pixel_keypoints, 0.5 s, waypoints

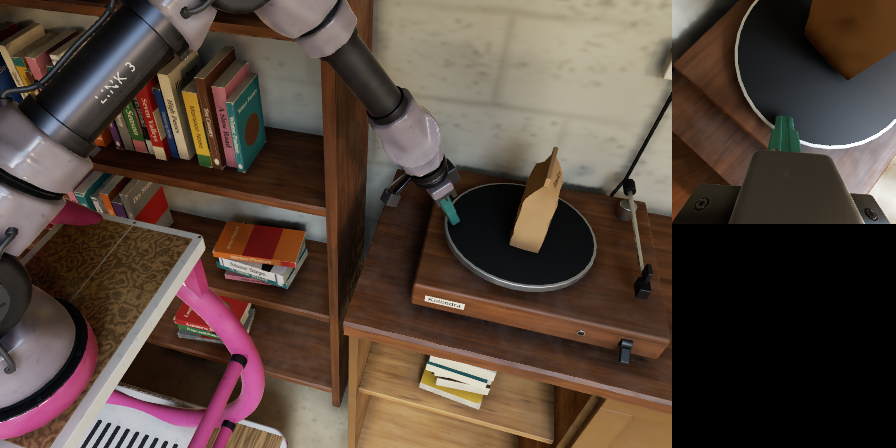R 223 -14 997, 44 52 73, 33 66 -67, 0. Camera 708, -1 -71 -70

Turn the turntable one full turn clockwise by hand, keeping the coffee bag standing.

R580395426594442448609473418
